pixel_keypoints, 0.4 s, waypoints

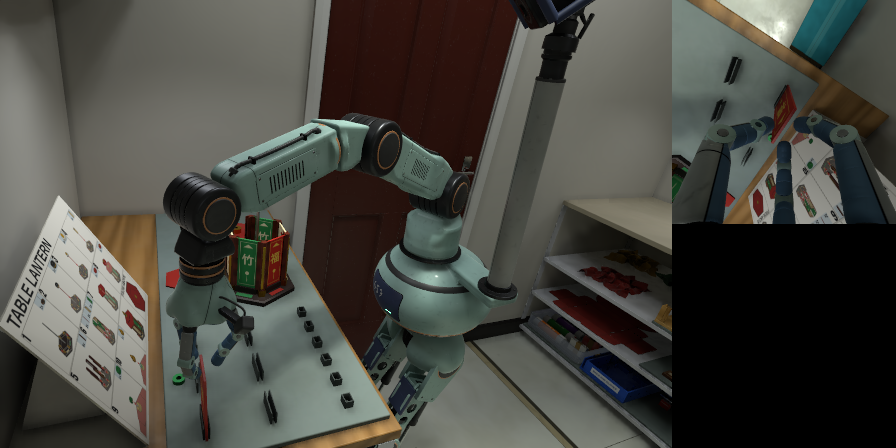R -203 206 639, -13 91 40, -92 4 -39, 27, tips 0 -21 147, 18 11 147, -19 11 146. Base. Camera 626, 13 -91 -40

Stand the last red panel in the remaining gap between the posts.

R365613509382707510347715507t500500499i500499499m500500500 B500500500
